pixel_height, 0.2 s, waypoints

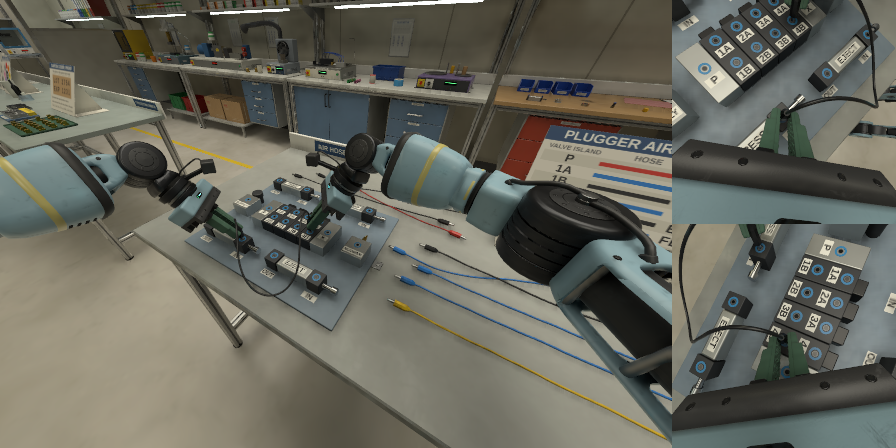R -57 356 420, -58 81 -5, -8 0 100, 12. L -239 356 392, 59 81 5, 7 1 -100, 12. Base. Head -1 41. Camera 427, 0 65 76, 100 0 0

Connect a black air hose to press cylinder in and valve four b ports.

R312224061499498499488 L236232061500499501488 B500500500 E500499
